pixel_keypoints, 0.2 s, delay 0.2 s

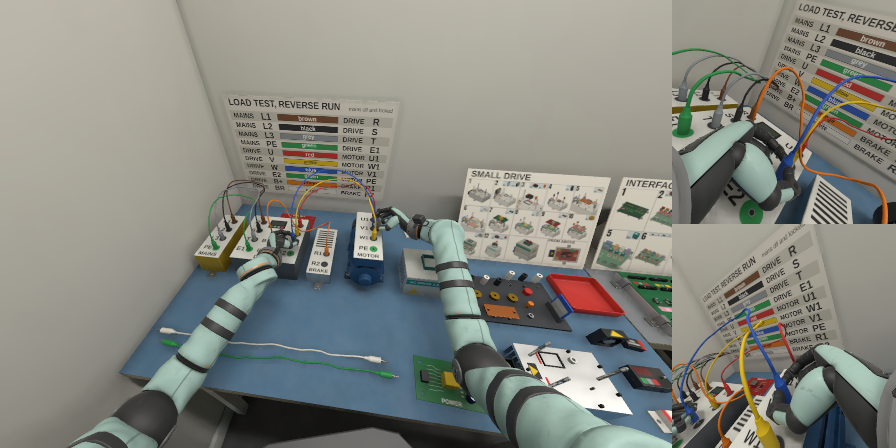R 106 -7 670, -93 25 28, 3 -70 71, 3, tips 15 26 90, 16 47 91, 6 38 52. L -129 37 698, 68 -15 72, 70 45 -56, 3, tips 14 -26 90, 16 -46 91, 5 -38 52. Base. Head -7 36. Camera 602, 1 -75 -66

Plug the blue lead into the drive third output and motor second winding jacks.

R575481503535499507534494498t501511495i503490493m500500501 L423530503459519506457516499t501489495i503512491m500500500 B500500500
